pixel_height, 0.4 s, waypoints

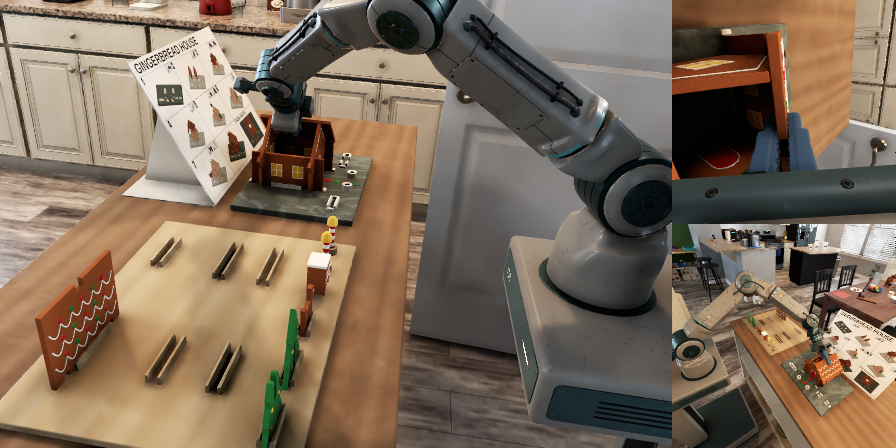R -59 388 1167, 13 65 75, 11 -76 64, 7. Base. Camera 513, 3 47 88, 100 -6 0

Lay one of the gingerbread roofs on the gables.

R296123126501501500514 B500500500
